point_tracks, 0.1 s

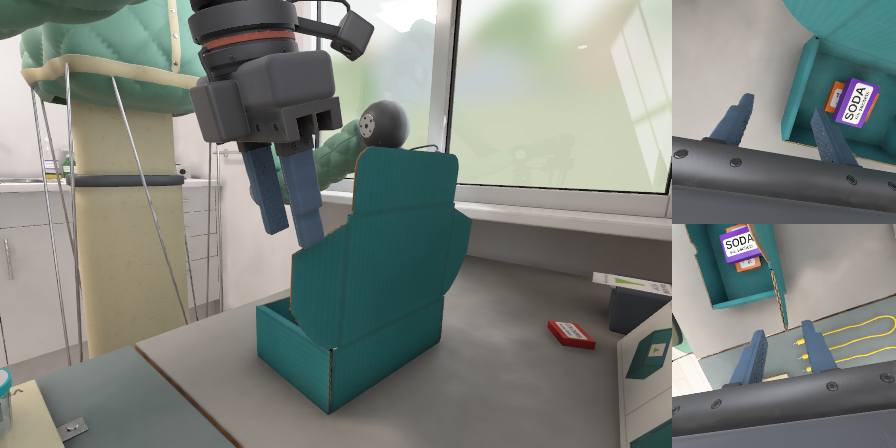R -38 0 273, 15 91 39, 68 19 -71, 39. L 115 38 564, 15 99 0, -69 10 -71, 64. Base. Camera 1004, 2 -99 -17
0: (253.9, 65.5, 0.226)
1: (271.1, 216.3, 0.294)
2: (312.2, 229.8, 0.252)
10: (391.1, 176.4, 0.564)
11: (387.5, 248.7, 0.534)
12: (414.3, 241.3, 0.594)
base: (0.000, 0.000, 0.000)

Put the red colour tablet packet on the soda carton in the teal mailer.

0: (253.8, 65.6, 0.226)
1: (271.1, 216.4, 0.294)
2: (312.2, 230.0, 0.252)
10: (405.5, 173.6, 0.605)
11: (403.9, 241.2, 0.571)
12: (426.5, 233.9, 0.641)
